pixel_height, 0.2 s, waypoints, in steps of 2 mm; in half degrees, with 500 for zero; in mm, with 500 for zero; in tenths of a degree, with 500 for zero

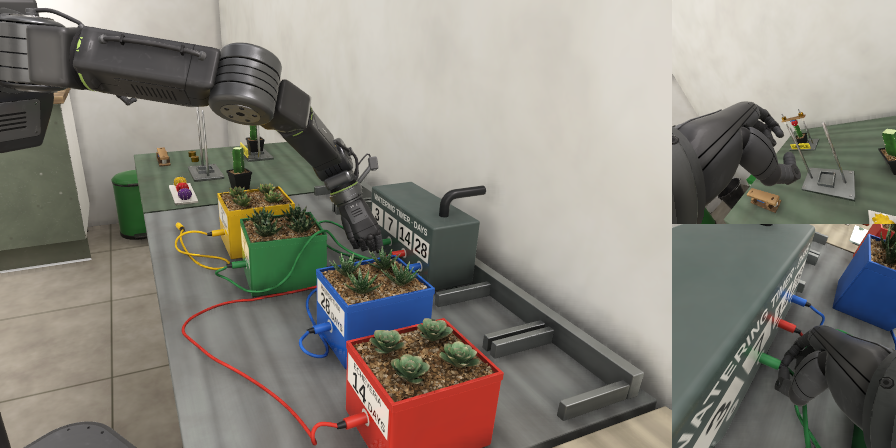R 84 448 961, 27 87 40, 34 31 -89, 0, tips 13 34 90, 16 47 91, 6 38 53, -8 35 47, -18 35 43. L -535 229 1447, 58 78 24, -40 53 -75, 14, tips 14 -20 91, 14 -58 91, 5 -37 63, -8 -34 56, -18 -32 50. Base. Camera 1300, 0 38 92, 100 -1 0

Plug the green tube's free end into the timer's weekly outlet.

R374246426500500500500t503502496i502494494m500498506r500499504l501498503 L139097535500500500501t500501500i500499500m500500499r500500500l499500500 B500500500
